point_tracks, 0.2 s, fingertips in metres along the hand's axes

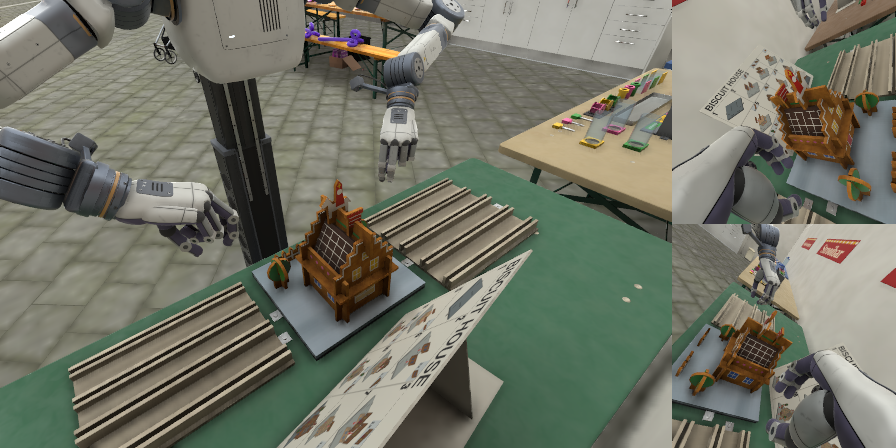R -189 26 528, 24 70 67, 90 -42 11, 32, tips 15 23 124, 23 70 126, 7 70 126, -10 40 66, -21 39 60. L 114 -117 784, -2 86 51, 16 -50 85, 31, tips 15 -24 124, 24 -70 125, 6 -70 125, -10 -40 66, -21 -39 59. Base. Camera 618, -4 -78 -63
0: (164.5, 177.8, 0.448)
1: (193.4, 247.8, 0.525)
2: (225.7, 233.3, 0.531)
3 thumb: (0.015, 0.023, 0.124)
4 index: (0.023, 0.070, 0.126)
5 middle: (0.007, 0.070, 0.126)
6 ring: (-0.010, 0.040, 0.066)
7 little: (-0.021, 0.039, 0.060)
10: (391.5, 116.7, 0.723)
11: (386.3, 166.8, 0.806)
12: (385.5, 175.4, 0.763)
13 thumb: (0.015, -0.024, 0.124)
14 index: (0.024, -0.070, 0.125)
15 middle: (0.006, -0.070, 0.125)
16 ring: (-0.010, -0.040, 0.066)
17 little: (-0.021, -0.039, 0.059)
base: (0.000, 0.000, 0.000)

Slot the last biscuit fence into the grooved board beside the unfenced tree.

0: (164.4, 177.8, 0.447)
1: (193.2, 248.0, 0.525)
2: (225.8, 233.3, 0.531)
4 index: (0.023, 0.071, 0.126)
7 little: (-0.021, 0.039, 0.059)
10: (409.7, 103.2, 0.706)
11: (403.1, 156.5, 0.787)
12: (398.9, 163.7, 0.745)
17 little: (-0.022, -0.039, 0.059)
